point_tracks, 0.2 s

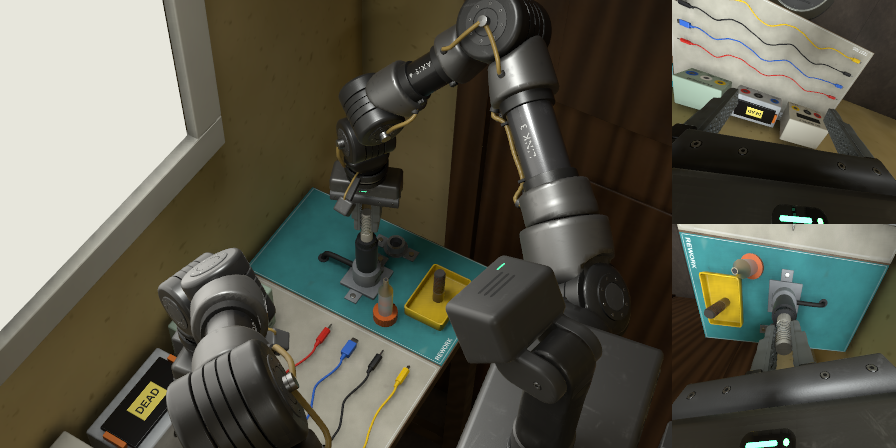R 51 -3 1851, 3 63 78, -98 -14 14, 18. L -148 211 1427, 2 63 77, -41 71 -57, 110. Camera 1591, -2 -63 -78
0: (365.4, 173.2, 1.757)
1: (377.0, 222.9, 1.848)
2: (354.6, 219.9, 1.853)
10: (208.3, 336.3, 1.334)
11: (194.5, 430.3, 1.390)
12: (242.0, 348.7, 1.464)

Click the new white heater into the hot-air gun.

0: (365.4, 179.3, 1.769)
1: (371.7, 227.8, 1.861)
2: (359.9, 226.2, 1.864)
10: (208.3, 336.1, 1.334)
11: (194.5, 430.1, 1.390)
12: (241.9, 348.5, 1.464)
